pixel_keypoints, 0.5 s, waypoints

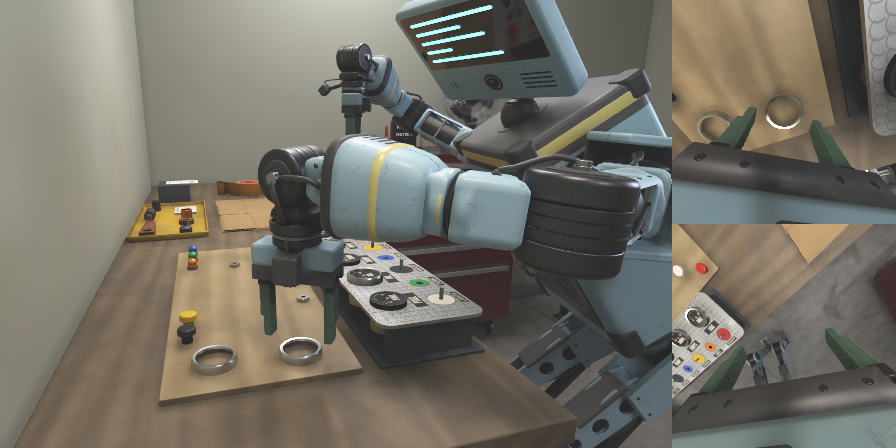R 46 -219 1221, 0 97 24, 18 -23 96, 110. L -49 141 620, 0 97 24, 95 7 -30, 75. Base. Camera 1152, 0 -97 -24

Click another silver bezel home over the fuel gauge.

R517306500 L462553515496685515432669514 B500500500
